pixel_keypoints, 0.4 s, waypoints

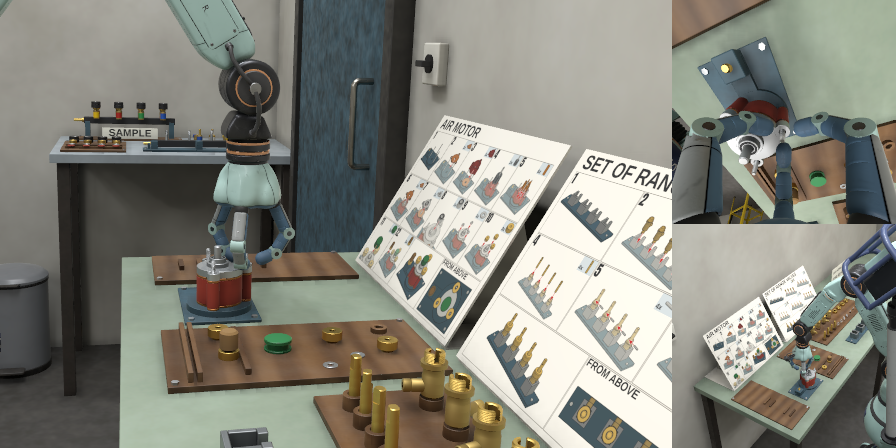R -126 58 1128, -4 97 24, 81 17 -56, 25, tips 0 -21 133, 17 10 132, -18 10 132. Base. Camera 364, 4 -98 -22

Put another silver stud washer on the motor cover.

R412417495398537497425547494i500500500m500500500 B499501500
